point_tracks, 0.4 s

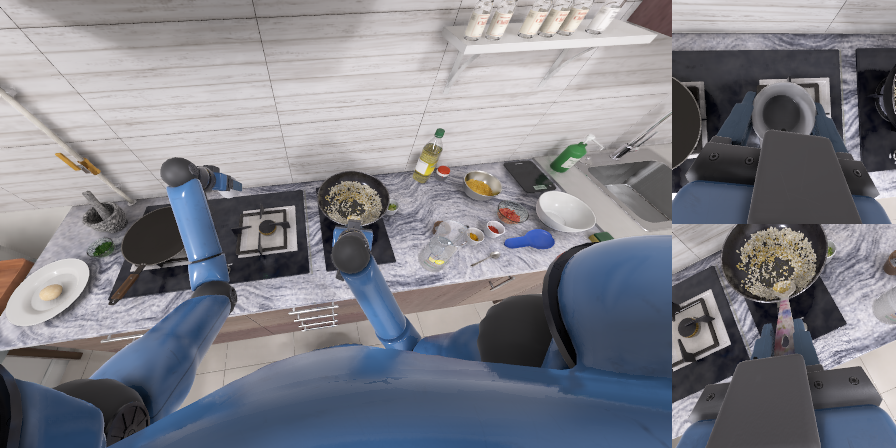R 52 19 659, 10 -18 98, 99 11 -8, 25. L -370 -129 766, 4 -3 100, 100 6 -4, 69. Base. Head -10 56. Camera 837, 0 -56 -83
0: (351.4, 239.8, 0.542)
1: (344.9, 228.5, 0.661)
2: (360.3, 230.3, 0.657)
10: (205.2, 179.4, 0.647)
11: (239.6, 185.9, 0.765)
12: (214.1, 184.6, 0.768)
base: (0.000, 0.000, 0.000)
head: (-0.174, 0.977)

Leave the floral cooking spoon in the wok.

0: (338.0, 236.5, 0.549)
1: (332.5, 226.0, 0.667)
2: (342.8, 226.0, 0.666)
10: (205.2, 179.4, 0.646)
11: (238.1, 185.8, 0.765)
12: (215.5, 184.6, 0.767)
head: (-0.172, 0.977)
